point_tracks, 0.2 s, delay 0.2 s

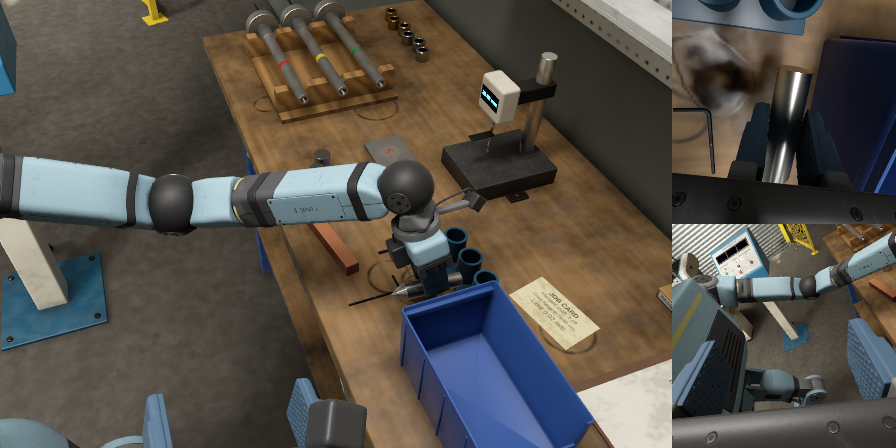R -72 135 436, -35 -55 75, 90 1 43, 94. L 145 85 949, 29 78 56, 27 49 -83, 25. Camera 816, -1 -71 -70
0: (280.4, 586.6, 0.345)
1: (147.0, 426.9, 0.412)
2: (306.6, 406.2, 0.460)
10: (413.4, 217.0, 0.882)
11: (436.4, 287.5, 0.930)
12: (424.9, 270.8, 0.967)

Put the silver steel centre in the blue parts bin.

0: (280.1, 587.0, 0.345)
1: (146.7, 427.2, 0.411)
2: (306.4, 406.5, 0.460)
10: (421.8, 184.7, 0.832)
11: (437.9, 258.4, 0.889)
12: (436.0, 250.0, 0.906)
